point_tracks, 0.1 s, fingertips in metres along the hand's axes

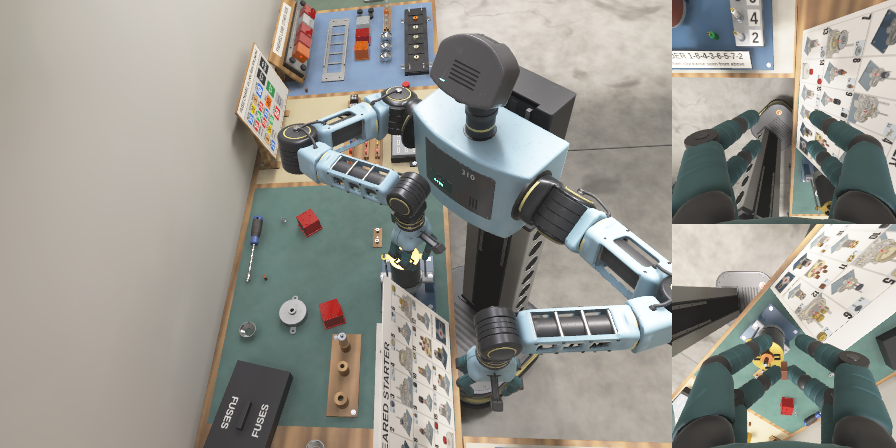R 175 73 1210, 16 59 79, -75 60 -30, 22, tips 19 -19 131, 19 19 131, -19 9 129, -19 -9 128. L 291 303 1028, 15 58 80, -99 3 17, 50, tips 19 33 131, 19 -33 132, -19 -33 131, -19 34 131. Base. Camera 2124, -16 -58 -80
0: (409.7, 224.0, 1.115)
1: (418.5, 249.5, 1.216)
2: (405.5, 260.8, 1.204)
3 thumb: (0.019, -0.019, 0.131)
4 index: (0.019, 0.019, 0.131)
5 middle: (-0.019, 0.009, 0.129)
6 ring: (-0.019, -0.009, 0.128)
10: (491.4, 356.5, 0.932)
11: (467.4, 379.8, 1.033)
12: (505.1, 380.6, 1.022)
13 thumb: (0.019, 0.033, 0.131)
14 index: (0.019, -0.033, 0.132)
15 middle: (-0.019, -0.033, 0.131)
16 ring: (-0.019, 0.034, 0.131)
base: (0.000, 0.000, 0.000)

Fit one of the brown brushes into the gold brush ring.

0: (409.4, 224.9, 1.115)
1: (418.3, 250.2, 1.216)
2: (405.2, 261.6, 1.204)
5 middle: (-0.019, -0.013, 0.116)
6 ring: (-0.019, 0.013, 0.116)
10: (491.0, 357.7, 0.931)
11: (467.1, 380.8, 1.033)
12: (504.9, 381.6, 1.022)
13 thumb: (0.019, 0.034, 0.130)
base: (-0.030, -0.030, 0.000)
